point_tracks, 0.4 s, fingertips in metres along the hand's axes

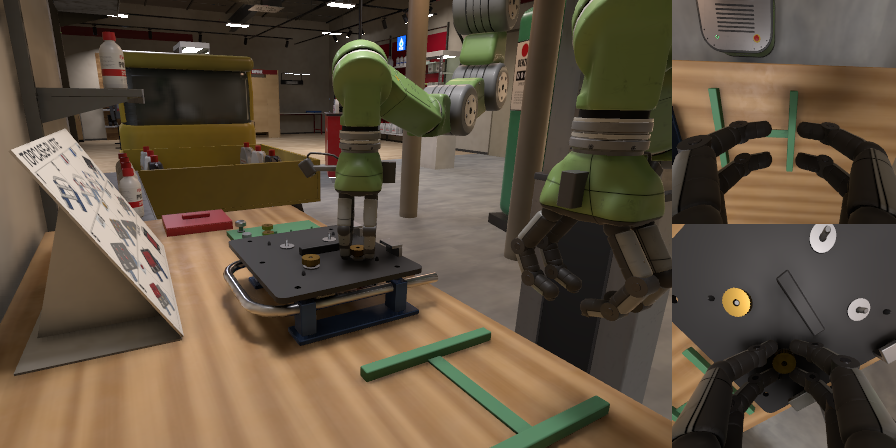R 34 36 655, 0 96 28, 11 -28 95, 12, tips 19 -14 147, 18 14 147, -18 14 147, -18 -15 147. L 239 79 414, 0 96 27, 47 24 -85, 24, tips 18 20 131, 18 -20 131, -18 -20 131, -18 20 130. Base. Camera 302, 0 -96 -28
0: (358.4, 169.4, 0.622)
1: (356.3, 249.8, 0.640)
2: (357.6, 242.9, 0.671)
3 thumb: (0.019, -0.014, 0.147)
4 index: (0.018, 0.014, 0.147)
5 middle: (-0.018, 0.014, 0.147)
6 ring: (-0.018, -0.015, 0.147)
10: (599.7, 182.7, 0.381)
11: (600.8, 312.9, 0.395)
12: (557.7, 294.6, 0.433)
13 thumb: (0.018, 0.020, 0.131)
14 index: (0.018, -0.020, 0.131)
15 middle: (-0.018, -0.020, 0.131)
16 ring: (-0.018, 0.020, 0.130)
base: (0.000, 0.000, 0.000)

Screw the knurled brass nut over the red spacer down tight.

0: (358.9, 169.7, 0.622)
1: (365.7, 248.9, 0.645)
2: (349.1, 244.2, 0.666)
4 index: (0.018, 0.015, 0.147)
6 ring: (-0.018, -0.015, 0.146)
10: (599.5, 182.6, 0.381)
11: (600.8, 312.9, 0.395)
12: (557.6, 294.6, 0.433)
13 thumb: (0.018, 0.021, 0.130)
15 middle: (-0.018, -0.021, 0.130)
16 ring: (-0.018, 0.021, 0.130)
